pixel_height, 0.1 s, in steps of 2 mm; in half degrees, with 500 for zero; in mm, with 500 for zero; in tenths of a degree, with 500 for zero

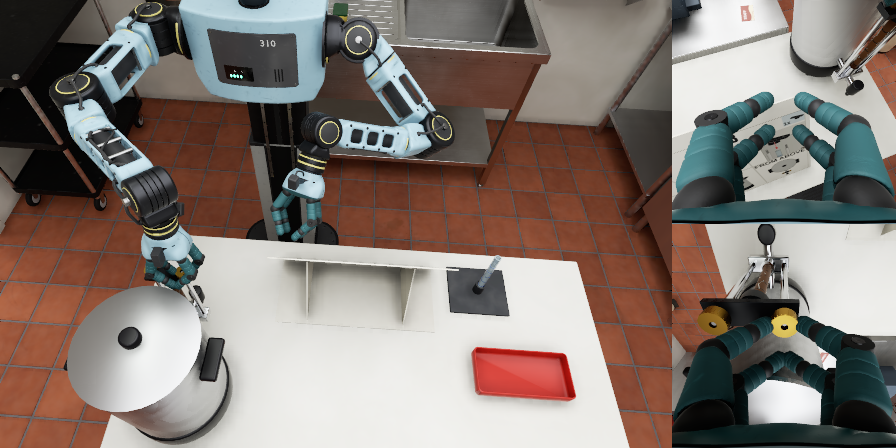R -291 783 407, -1 98 -20, 100 0 -4, 17, tips 18 -16 130, 19 17 131, -19 5 126, -19 -5 126. L -75 784 523, -28 71 -65, -92 0 39, 17, tips 19 17 131, 19 -17 131, -19 -17 131, -19 17 131. Base. Camera 1984, 2 82 57, 100 -3 0

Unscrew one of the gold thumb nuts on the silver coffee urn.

R183274601500422500485t500528485i500458471m500474481r500526480 L291229600500500500501t500500500i500500500m500500500r500500500 B500500500
